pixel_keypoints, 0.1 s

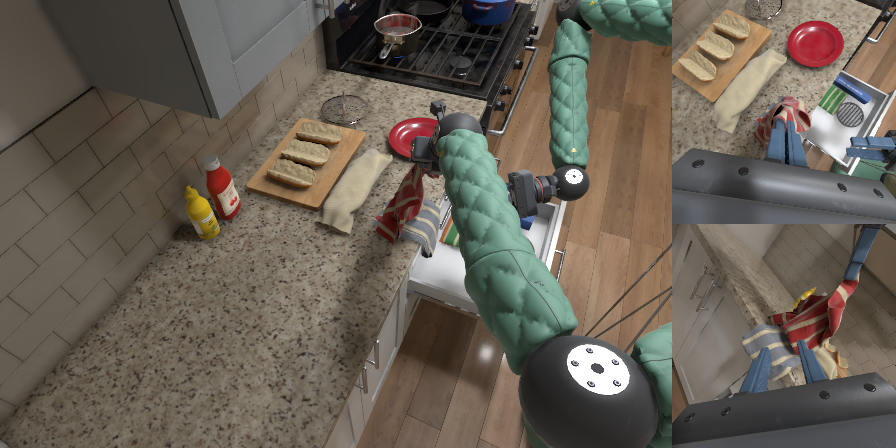R 376 -53 1103, -96 23 14, -26 -92 -29, 37. L 207 -141 1007, -8 9 99, 99 11 7, 2. Base. Camera 1366, -8 -64 -76

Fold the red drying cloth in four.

R695452497649484496645452498 L603367479588395481582392481 B500500500
